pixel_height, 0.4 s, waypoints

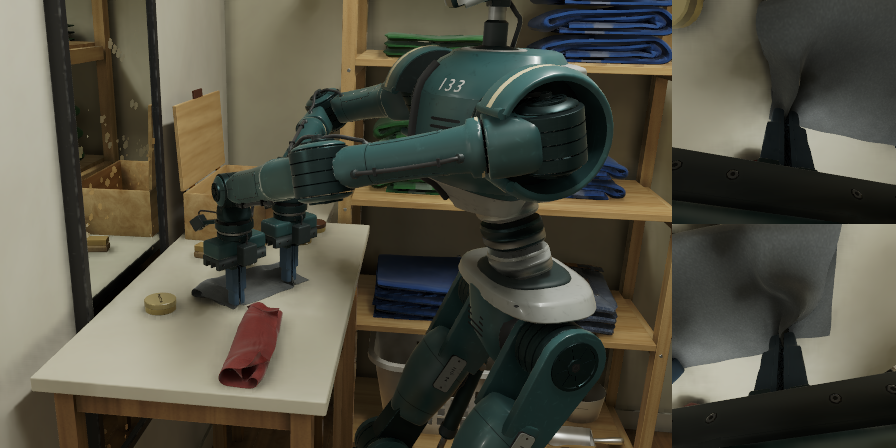R -84 516 1302, -1 100 0, 69 0 72, 3. L -175 523 1199, 0 100 1, 68 -1 73, 3. Base. Camera 542, 1 30 95, 100 -2 0

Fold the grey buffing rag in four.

R288273025500500500501 L236296019500500500497 B500500500
